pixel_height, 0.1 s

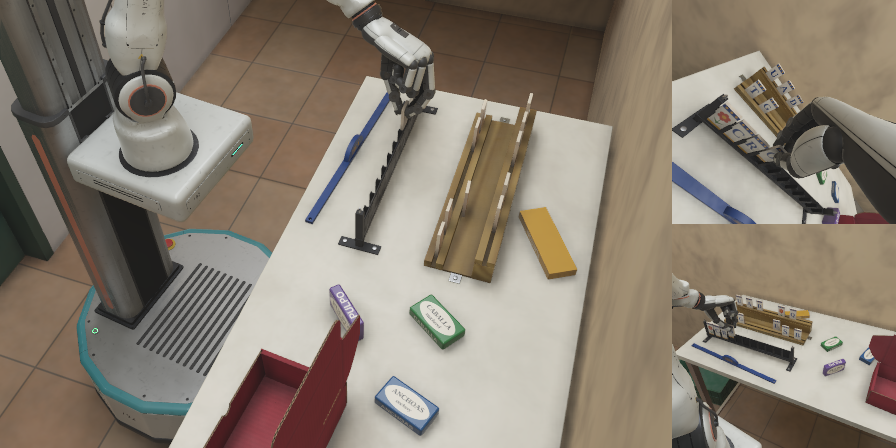R 127 999 1200, -2 94 -35, 95 -9 -30, 2, tips 21 55 176, 33 78 178, 9 78 177, -14 61 80, -31 60 72. Base. Camera 1118, -2 75 66, 100 2 0

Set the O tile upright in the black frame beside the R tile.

R404107114500500500498t502515495i499494498m499494498r500500500l501500500
